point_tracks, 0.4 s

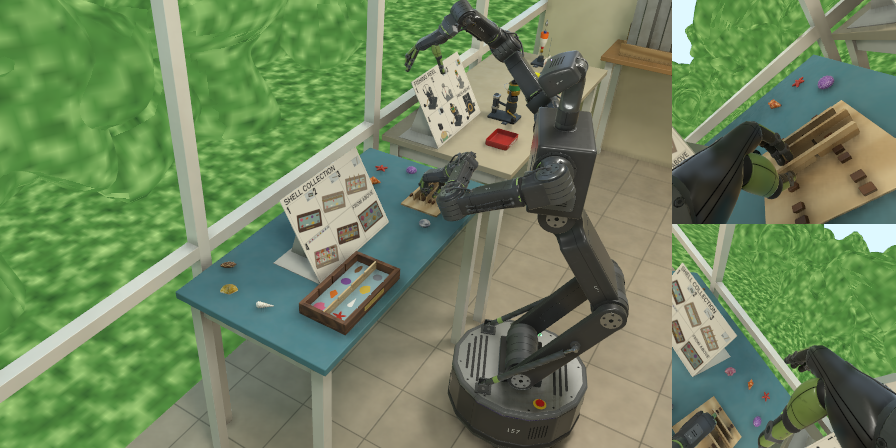R 302 -523 2291, 0 82 57, -97 -14 20, 96, tips 15 -12 123, 21 106 124, 4 106 125, -13 107 122, -28 104 102. L 353 -114 2525, -12 76 64, 83 43 -37, 13, tips 15 -33 125, 24 -61 125, 6 -61 125, -10 -40 66, -21 -39 60. Base. Camera 1398, 0 -82 -57
0: (427.0, 33.8, 2.223)
1: (441.4, 70.1, 2.280)
2: (407.3, 66.9, 2.303)
3: (0.015, -0.012, 0.123)
4: (0.021, 0.106, 0.124)
5: (0.004, 0.106, 0.125)
6: (-0.013, 0.107, 0.122)
7: (-0.028, 0.104, 0.102)
10: (436.5, 166.2, 2.449)
11: (433.6, 194.3, 2.519)
12: (425.8, 190.6, 2.531)
13: (0.015, -0.033, 0.125)
14: (0.024, -0.061, 0.125)
15: (0.006, -0.061, 0.125)
16: (-0.010, -0.040, 0.066)
17: (-0.021, -0.039, 0.060)
base: (0.000, 0.000, 0.000)

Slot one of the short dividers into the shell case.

10: (436.6, 166.5, 2.447)
11: (433.8, 194.6, 2.517)
12: (425.9, 190.9, 2.530)
14: (0.024, -0.060, 0.126)
15: (0.006, -0.062, 0.125)
